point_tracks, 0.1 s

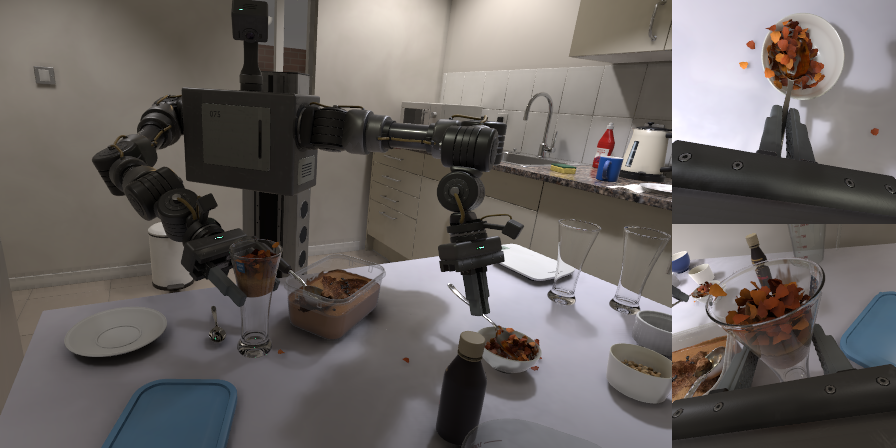R -126 103 635, 72 57 -41, -60 20 -77, 60. L 255 149 716, 15 99 -3, -88 11 -46, 7. Camera 404, 6 -95 -29
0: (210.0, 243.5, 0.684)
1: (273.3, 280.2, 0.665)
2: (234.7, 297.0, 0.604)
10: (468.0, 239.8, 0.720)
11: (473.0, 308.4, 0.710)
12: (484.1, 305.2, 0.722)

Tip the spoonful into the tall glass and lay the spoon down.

0: (210.1, 243.1, 0.684)
1: (271.1, 280.8, 0.662)
2: (237.2, 295.3, 0.608)
10: (458.4, 233.9, 0.719)
11: (470.7, 301.5, 0.709)
12: (479.2, 298.4, 0.717)
